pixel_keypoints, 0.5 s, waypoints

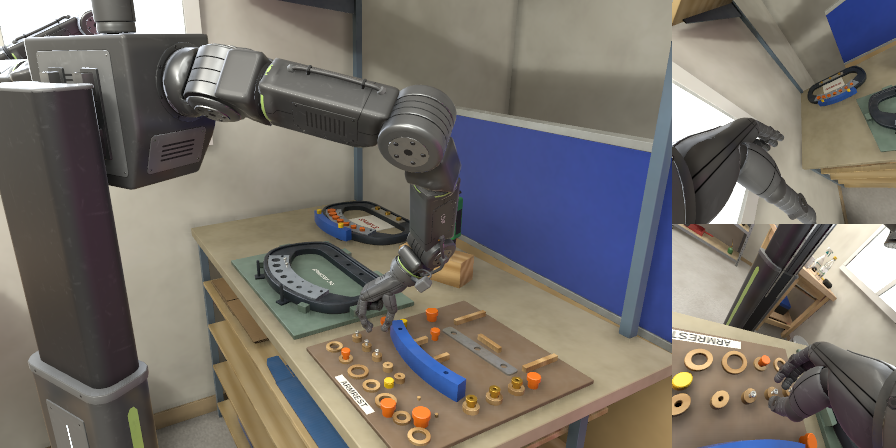R 81 201 1028, 2 94 34, -98 -6 20, 16, tips 13 25 104, 20 54 105, 5 54 105, -8 34 55, -18 33 50. L -519 -348 1381, 3 94 34, -54 30 -79, 81, tips 13 10 103, 18 -89 104, 3 -90 105, -11 -90 102, -24 -88 86. Base. Camera 609, -2 -94 -33

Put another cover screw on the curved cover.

R540603502551685501530683501t500499500i500500500m500500500r500500500l500500500 L298232501288306501320301501 B500500500
